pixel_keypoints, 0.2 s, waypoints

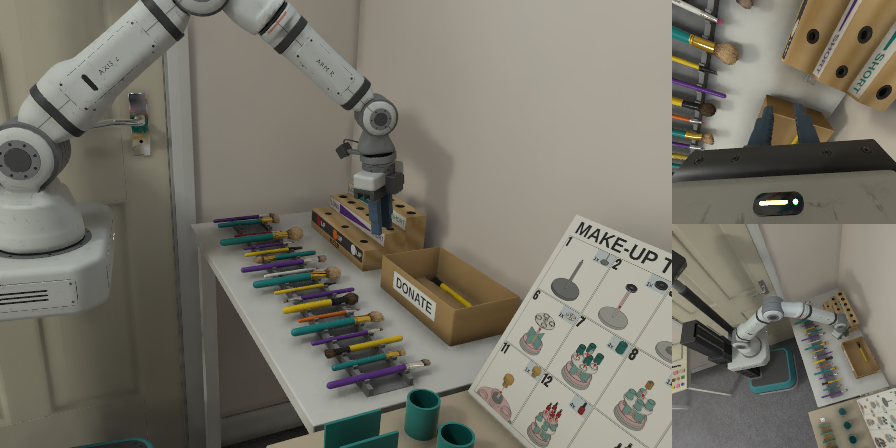R 92 2 1156, 8 91 40, 60 -37 71, 26. Camera 522, 4 -94 -35

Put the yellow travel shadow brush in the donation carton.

R523407512521497510530485513
